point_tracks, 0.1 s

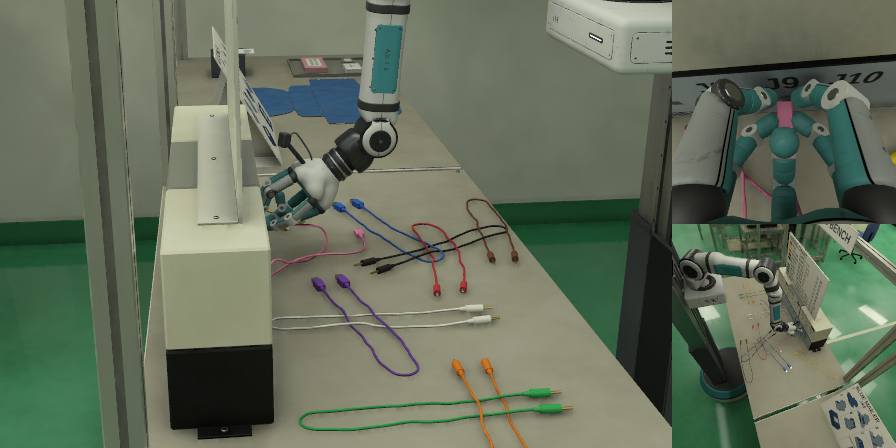R -126 -7 1870, -79 61 8, 44 45 78, 24, tips 0 -24 146, 23 -8 147, 9 13 146, 13 -17 94, -13 -2 145. Base. Camera 716, 0 -94 -35
0: (317.8, 178.6, 1.860)
1: (260.5, 213.4, 1.852)
2: (272.3, 224.4, 1.887)
3: (0.000, -0.024, 0.146)
4: (0.023, -0.008, 0.147)
5: (0.009, 0.013, 0.146)
6: (0.013, -0.017, 0.094)
7: (-0.013, -0.002, 0.145)
base: (0.000, 0.000, 0.000)

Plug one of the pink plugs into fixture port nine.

0: (315.4, 178.6, 1.860)
1: (259.9, 214.9, 1.858)
2: (267.6, 222.2, 1.881)
4: (0.024, -0.007, 0.146)
5: (0.000, 0.003, 0.139)
7: (-0.001, 0.002, 0.137)
